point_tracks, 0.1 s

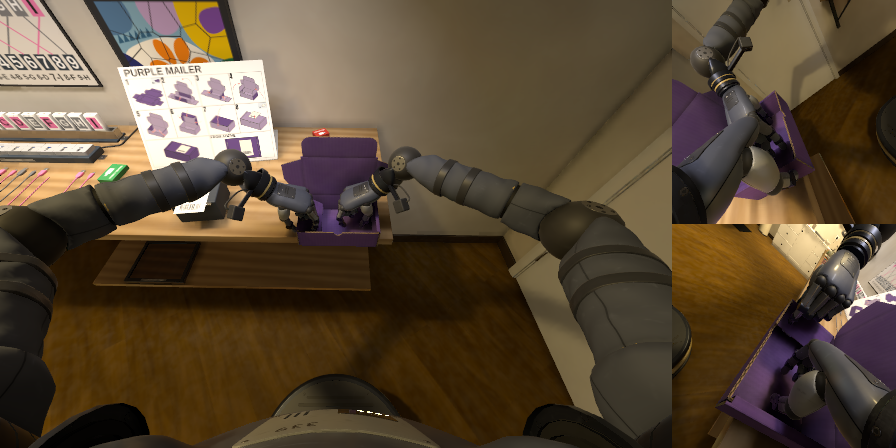R 46 -1 694, 0 61 79, -100 0 0, 20, tips 14 22 124, 15 70 125, 7 44 75, -10 40 66, -22 39 60. L -82 9 642, 11 61 78, -99 8 8, 20, tips 15 -22 125, 15 -71 125, 6 -43 74, -10 -40 66, -22 -39 60. Base. Head 0 52. Camera 1363, 0 -62 -79
0: (354.5, 191.7, 0.599)
1: (358.8, 222.7, 0.694)
2: (344.4, 222.6, 0.694)
3: (0.014, 0.022, 0.124)
4: (0.015, 0.070, 0.125)
5: (0.007, 0.044, 0.075)
6: (-0.010, 0.040, 0.066)
7: (-0.022, 0.039, 0.060)
10: (291.1, 193.5, 0.548)
11: (295.1, 227.1, 0.644)
12: (310.7, 225.9, 0.641)
13: (0.015, -0.022, 0.125)
14: (0.015, -0.071, 0.125)
15: (0.006, -0.043, 0.074)
16: (-0.010, -0.040, 0.066)
17: (-0.022, -0.039, 0.060)
base: (0.000, 0.000, 0.000)
head: (0.001, 0.908)

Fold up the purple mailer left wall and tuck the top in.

0: (354.9, 197.4, 0.614)
1: (356.3, 227.3, 0.708)
2: (348.6, 227.3, 0.708)
3: (0.016, 0.029, 0.124)
4: (0.016, 0.064, 0.124)
5: (0.007, 0.044, 0.074)
10: (291.7, 193.6, 0.553)
11: (295.1, 227.1, 0.648)
12: (310.6, 226.0, 0.645)
13: (0.015, -0.023, 0.124)
17: (-0.021, -0.039, 0.060)
head: (-0.001, 0.908)
